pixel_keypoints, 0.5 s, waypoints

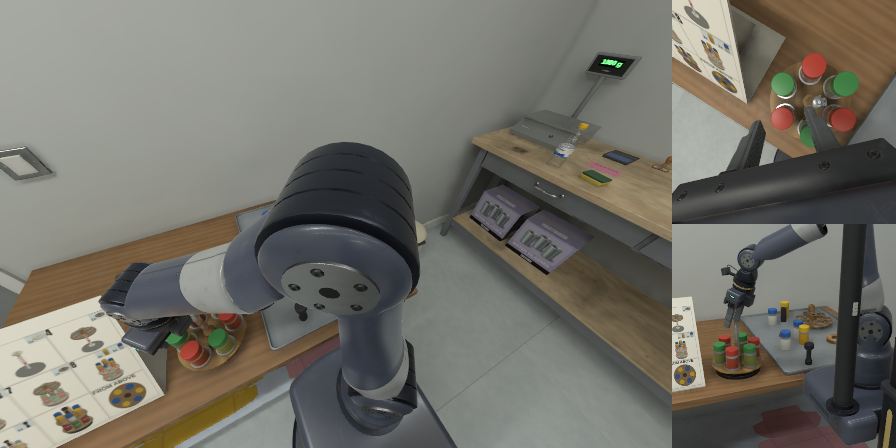R -351 228 485, -34 59 74, 28 -68 67, 50. Base. Camera 708, 0 -70 -71

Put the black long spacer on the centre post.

R363549668359601649379565635
